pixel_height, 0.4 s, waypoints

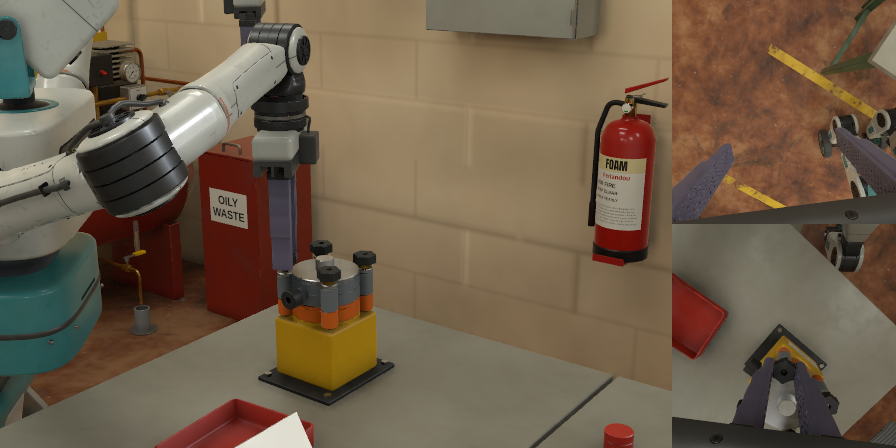R -71 404 1162, 0 100 0, 11 0 99, 26. L -153 277 1742, 0 100 0, 1 0 -100, 128. Camera 572, 0 30 95, 100 2 0

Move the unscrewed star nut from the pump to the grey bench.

R283251173500455500474 L252081296
